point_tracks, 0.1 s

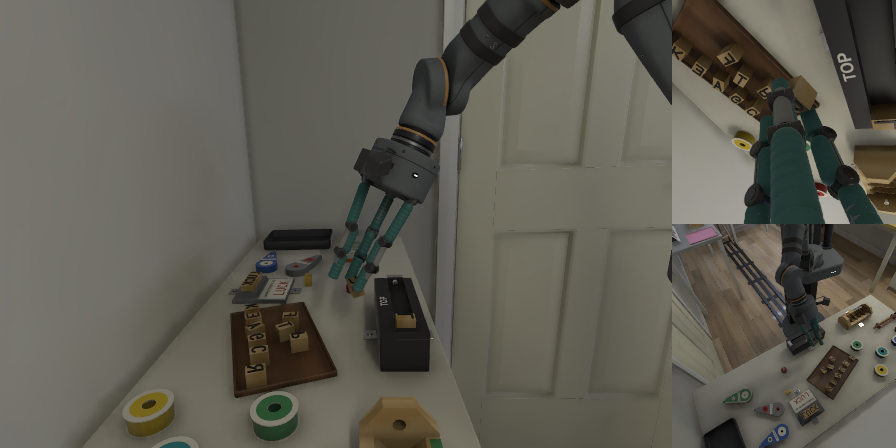R 20 75 570, -42 90 11, 87 37 33, 30. Base. Camera 320, -4 -97 -25
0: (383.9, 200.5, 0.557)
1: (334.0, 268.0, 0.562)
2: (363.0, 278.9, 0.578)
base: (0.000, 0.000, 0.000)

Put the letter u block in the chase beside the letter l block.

0: (389.4, 199.6, 0.560)
1: (342.6, 269.1, 0.553)
2: (366.7, 278.4, 0.573)
